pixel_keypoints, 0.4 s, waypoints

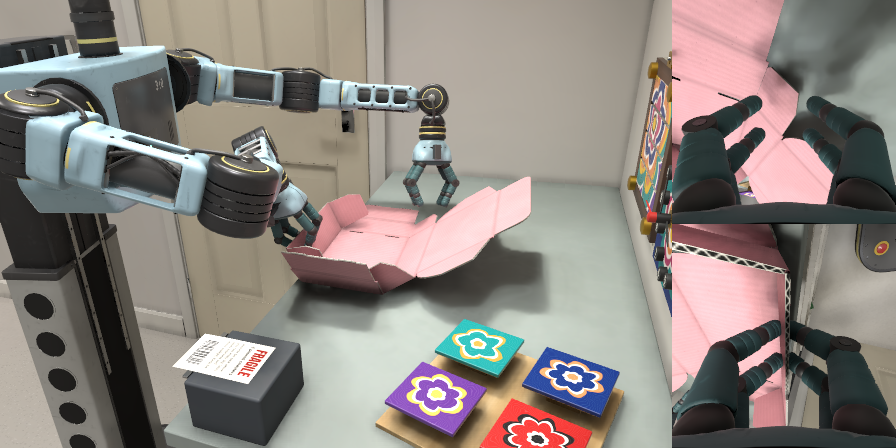R -61 38 1075, 40 80 46, -89 20 42, 0, tips 19 -8 129, 19 6 129, -19 7 129, -19 -7 129. L 213 -54 1200, -2 99 11, 99 0 11, 41, tips 18 29 131, 19 -28 131, -19 -28 131, -19 28 131. Base. Camera 517, -5 -91 -40

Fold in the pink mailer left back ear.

R443454500473525500465528500t500511495i500483491m500478487r500517491 L593410503602489502581489503t500495499i500508499m500507499r500492499 B500500500
